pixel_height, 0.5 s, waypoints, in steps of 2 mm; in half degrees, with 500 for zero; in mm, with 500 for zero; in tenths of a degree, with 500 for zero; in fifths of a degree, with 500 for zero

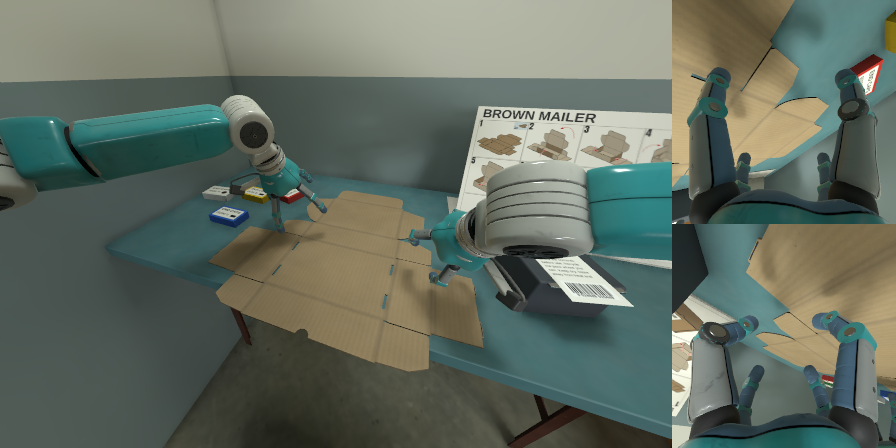R 187 265 303, 8 76 64, -94 -16 31, 75, tips 0 -44 123, 47 0 123, 0 44 123, -44 0 123. L -95 261 468, 21 88 42, -90 1 43, 126, tips 0 73 123, 75 0 122, 0 -73 123, -73 0 123. Base. Head 21 35. Camera 1117, 0 57 82, 100 0 0

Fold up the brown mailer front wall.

R421330415486543544499t500500500i497500500m500500500r500500500 L325231415450492522500t500500500i498500501 B500500500 E500500
